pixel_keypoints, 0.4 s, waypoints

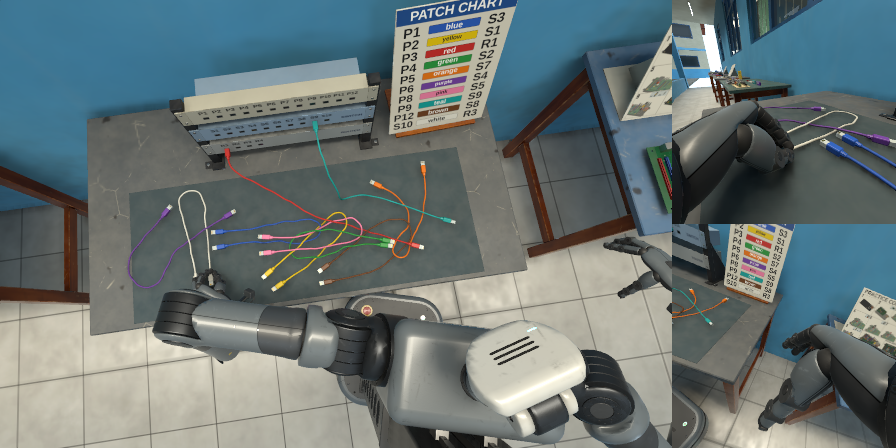R 682 109 969, -30 24 92, -6 -97 23, 96, tips 17 -13 122, 29 106 123, 6 107 125, -18 107 121. L -365 148 1175, -17 -50 85, 95 16 28, 0, tips 18 -39 123, 24 -51 123, 6 -62 126, -13 -40 63. Base. Camera 1196, 0 -21 -98

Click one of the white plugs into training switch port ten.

R832555499784602499774531499t500500500i500500500m500500500r500500500 L371615503381576505371575503t500504500i500495501m500498499r500500501
